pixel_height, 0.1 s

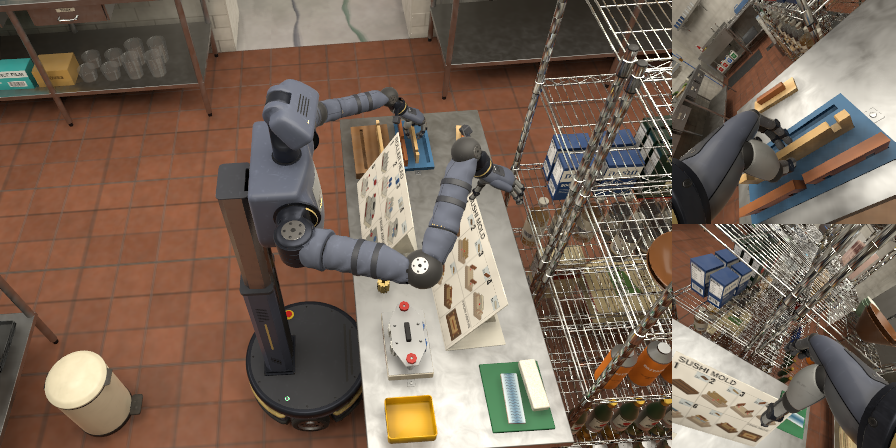R 374 1270 1050, 0 100 0, 100 0 4, 96, tips 15 -12 123, 21 106 124, 4 106 125, -13 107 122, -28 104 102. L 233 1697 1727, 0 100 0, -100 0 -6, 20, tips 15 -30 125, 24 -65 126, 6 -64 125, -10 -40 66, -21 -39 60. Base. Camera 1758, -4 79 61, 100 5 0

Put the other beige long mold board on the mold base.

R493194488 L413136054501500500501t500500500i500500500m500500500r500500499l500501500 B500500500
